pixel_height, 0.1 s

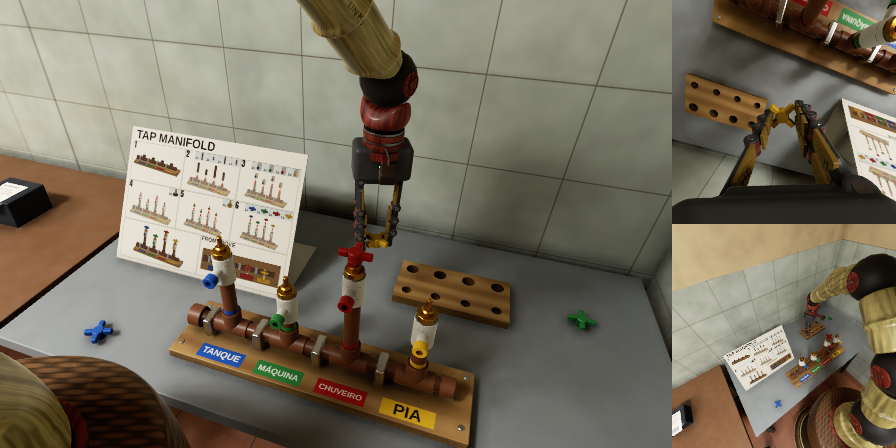R 78 454 627, 0 100 0, -100 0 -6, 35. Base. Camera 638, 1 57 82, 100 -2 0

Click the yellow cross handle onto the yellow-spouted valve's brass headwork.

R384230222499487501465
